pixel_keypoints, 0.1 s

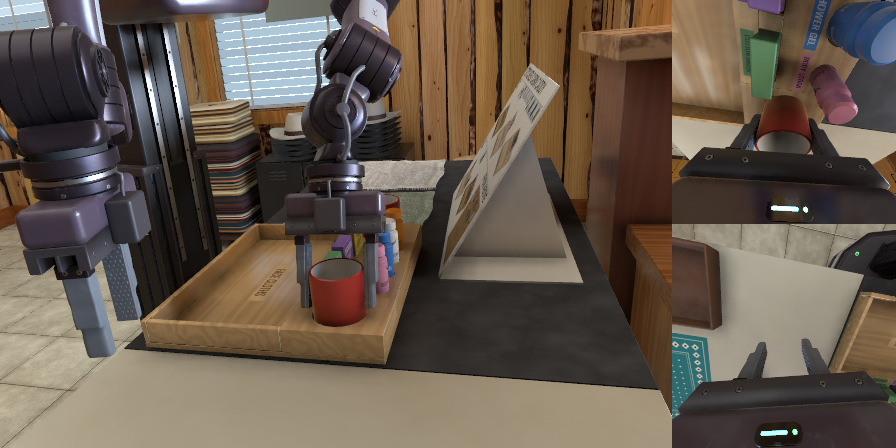R -193 86 462, 9 94 33, 0 -33 94, 50. L 3 85 617, 3 100 -1, 98 -3 -20, 64. Base. Camera 341, -9 -94 -33

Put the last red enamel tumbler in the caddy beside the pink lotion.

R245449500 L498454500544608498460608504 B500500500
